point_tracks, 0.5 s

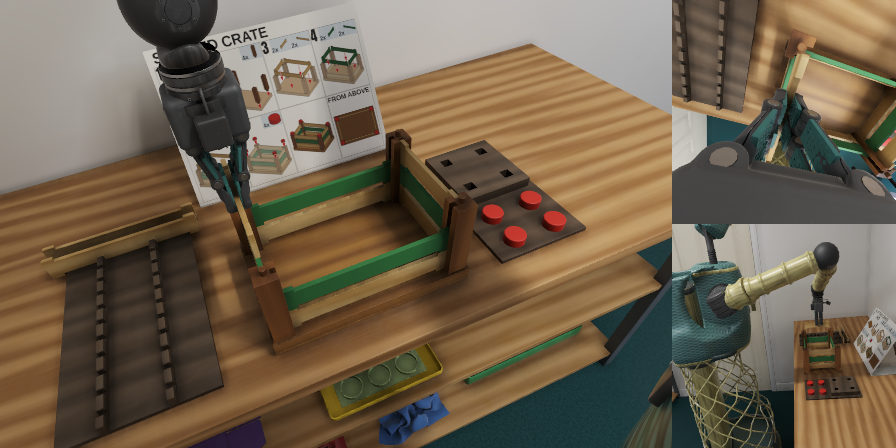R -133 -45 551, 9 70 71, 92 -33 21, 6. Base. Camera 1361, -9 -70 -71
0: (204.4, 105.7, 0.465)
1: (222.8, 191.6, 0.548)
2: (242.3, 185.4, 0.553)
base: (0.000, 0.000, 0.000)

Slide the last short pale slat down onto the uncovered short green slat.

0: (209.2, 118.4, 0.478)
1: (228.7, 199.9, 0.561)
2: (243.5, 195.2, 0.565)
